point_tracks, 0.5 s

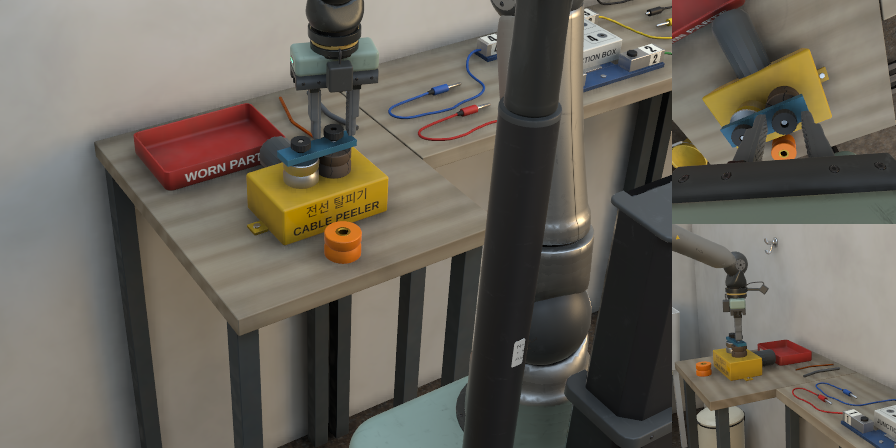R -4 -134 1538, -1 81 58, 98 -11 18, 38. Camera 911, 1 -82 -58
0: (333.4, 46.4, 1.468)
1: (311.8, 127.6, 1.533)
2: (352.8, 123.5, 1.543)

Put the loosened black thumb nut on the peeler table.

0: (333.4, 46.9, 1.469)
1: (319.4, 117.8, 1.557)
2: (346.0, 134.5, 1.521)
